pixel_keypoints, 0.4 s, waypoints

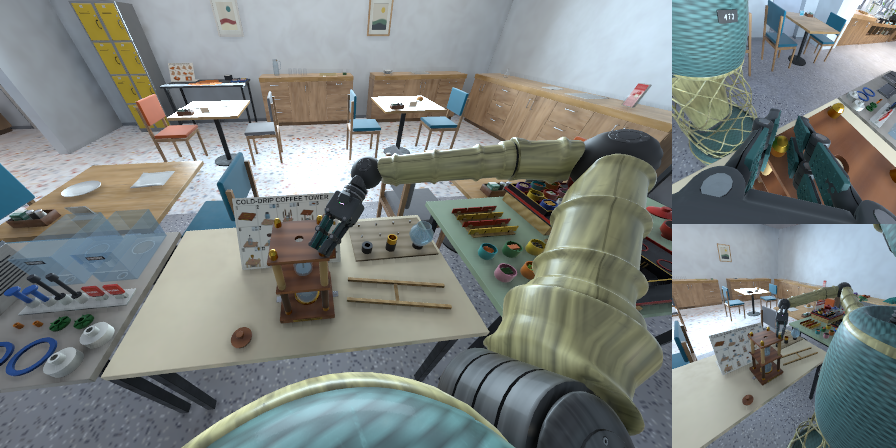R -37 56 587, -52 85 -10, -77 -42 48, 21. Base. Head -27 41. Camera 771, 0 -76 -66

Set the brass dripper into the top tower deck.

R509473500493538494477523506 B500500500
